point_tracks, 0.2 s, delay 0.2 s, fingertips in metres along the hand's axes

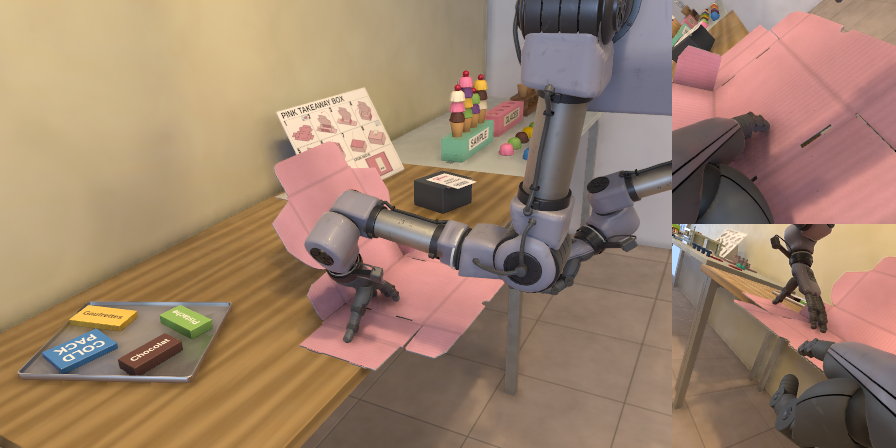R 433 157 1245, -21 97 8, -97 -20 -14, 0, tips 33 78 95, 30 140 100, 5 40 63, -11 37 59, -27 36 54. L 60 188 1159, 1 95 30, -51 27 -82, 96, tips 13 26 116, 30 -140 100, 5 -154 101, -20 -142 101, -44 -120 88. Base. Camera 1387, -6 -93 -37
0: (563.3, 243.0, 1.235)
1: (553.4, 301.4, 1.247)
2: (544.4, 299.6, 1.244)
3 thumb: (0.033, 0.078, 0.095)
4 index: (0.030, 0.140, 0.100)
5 middle: (0.005, 0.040, 0.063)
6 ring: (-0.011, 0.037, 0.059)
7 little: (-0.027, 0.036, 0.054)
10: (367.3, 263.6, 1.122)
11: (351.9, 335.8, 1.111)
12: (380.4, 311.2, 1.206)
13 thumb: (0.013, 0.026, 0.116)
14 index: (0.030, -0.140, 0.100)
15 middle: (0.005, -0.154, 0.101)
16 ring: (-0.020, -0.142, 0.101)
17 little: (-0.044, -0.120, 0.088)
base: (0.000, 0.000, 0.000)

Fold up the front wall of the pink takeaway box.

0: (557.3, 260.9, 1.242)
1: (547.6, 318.9, 1.253)
2: (538.6, 317.2, 1.250)
3 thumb: (0.033, 0.078, 0.094)
4 index: (0.030, 0.140, 0.101)
10: (368.9, 267.3, 1.124)
11: (353.3, 339.5, 1.110)
12: (382.0, 315.7, 1.206)
13 thumb: (0.013, 0.022, 0.118)
14 index: (0.030, -0.141, 0.100)
15 middle: (0.005, -0.146, 0.110)
17 little: (-0.044, -0.121, 0.087)
